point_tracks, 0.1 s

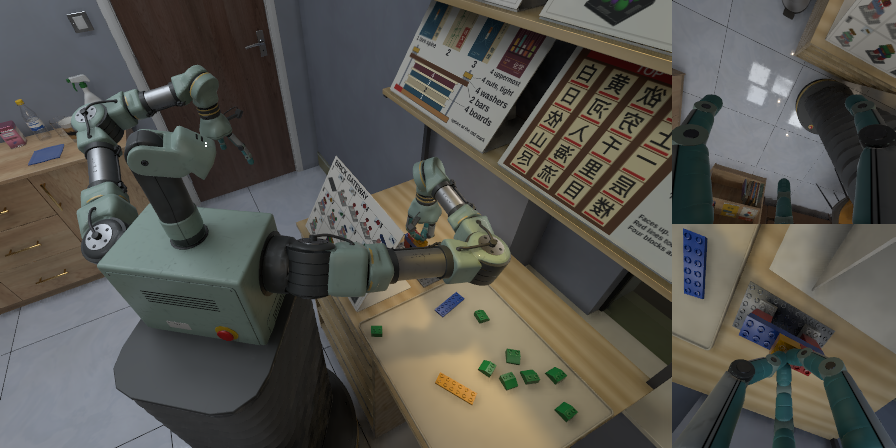R 265 37 1109, 8 71 70, -44 -60 67, 2, tips 0 -4 147, 9 6 147, -11 6 146. L -343 -202 1116, 8 71 70, 98 8 -20, 142, tips 0 82 147, 71 -41 147, -71 -41 147. Base. Camera 944, -8 -71 -70
0: (424.3, 206.2, 1.026)
1: (422.8, 237.4, 1.102)
2: (418.5, 232.9, 1.117)
3: (0.000, -0.004, 0.147)
4: (0.009, 0.006, 0.147)
5: (-0.011, 0.006, 0.146)
10: (212.9, 123.3, 1.032)
11: (249.2, 159.5, 1.100)
12: (201.5, 157.0, 1.132)
13: (0.000, 0.082, 0.147)
14: (0.071, -0.041, 0.147)
15: (-0.071, -0.041, 0.147)
base: (0.000, 0.000, 0.000)

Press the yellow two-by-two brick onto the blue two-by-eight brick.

0: (423.6, 209.3, 1.033)
1: (421.9, 239.8, 1.110)
2: (418.1, 235.8, 1.123)
3: (0.000, -0.005, 0.147)
4: (0.004, 0.003, 0.147)
5: (-0.007, 0.004, 0.146)
10: (212.6, 123.3, 1.032)
11: (249.0, 159.6, 1.100)
12: (201.3, 157.0, 1.132)
